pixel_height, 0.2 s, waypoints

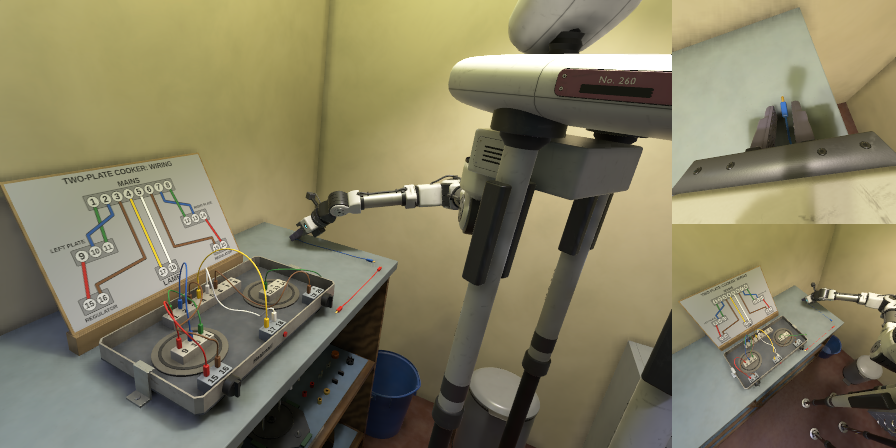R -94 523 1242, -61 70 37, 52 0 85, 22. Base. Camera 539, 3 35 94, 100 -9 0

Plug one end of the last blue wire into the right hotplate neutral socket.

R295235014500500500478 B500500500
